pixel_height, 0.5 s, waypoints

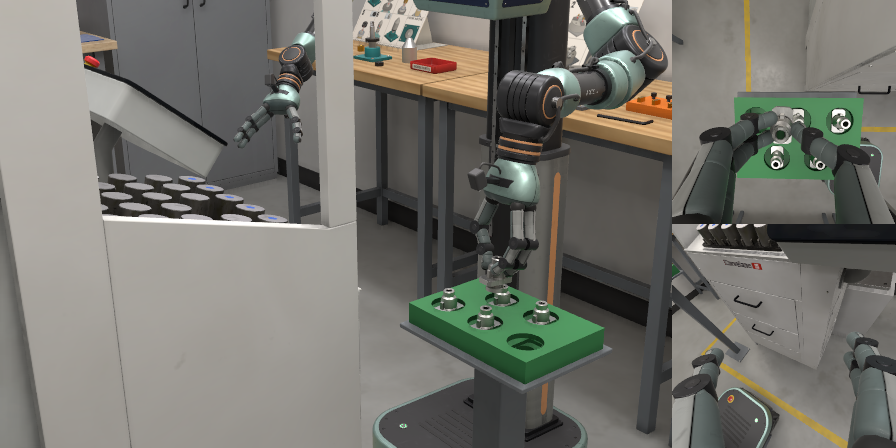R -168 527 2009, -26 57 -78, -91 12 39, 126, tips 0 -75 146, 12 74 147, -12 74 147. L 213 501 1186, -20 97 -17, -55 4 84, 14, tips 0 15 144, 12 -15 146, -12 -17 147. Base. Camera 620, -1 35 94, 100 3 0

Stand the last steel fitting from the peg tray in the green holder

R267138092500500500500 L525311059504495491486t500474486i500519491m500524489 B500500500
